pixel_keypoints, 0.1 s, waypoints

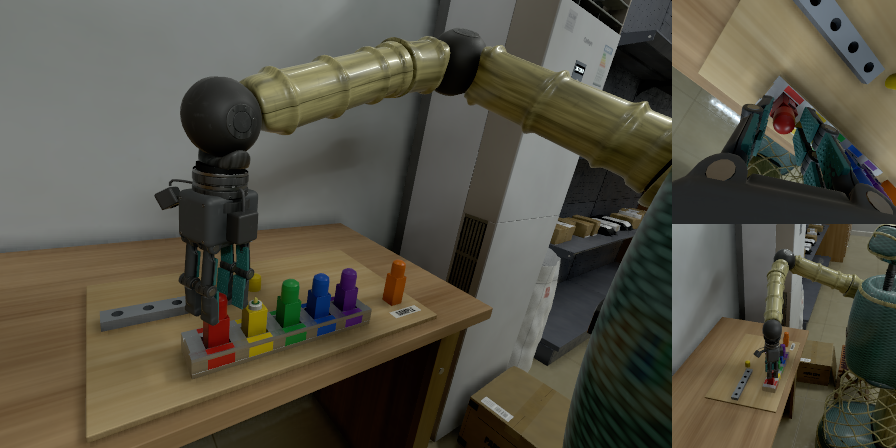R -158 98 452, -13 95 30, 50 -20 84, 38. Camera 355, 13 -94 -30

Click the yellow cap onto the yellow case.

R383455483363599486398576487
